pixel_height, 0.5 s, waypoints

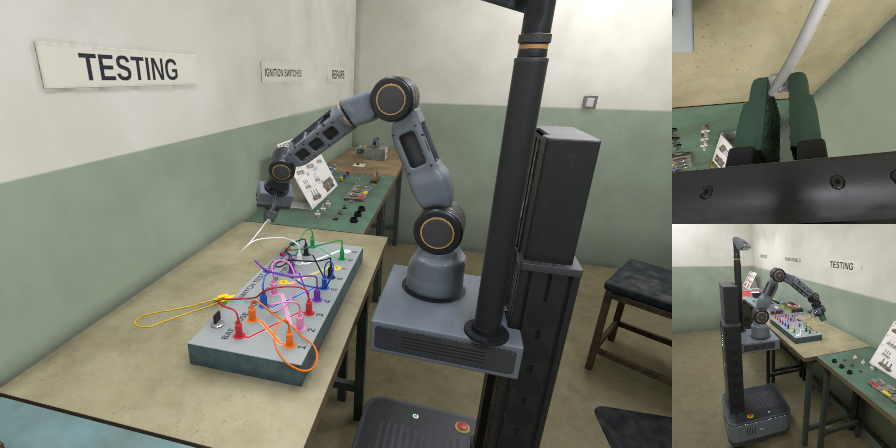R -190 387 1144, -29 88 38, -94 -18 -29, 11. Base. Camera 532, 1 34 94, 100 -2 0

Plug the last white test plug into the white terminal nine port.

R311207172438526488489 B500500500
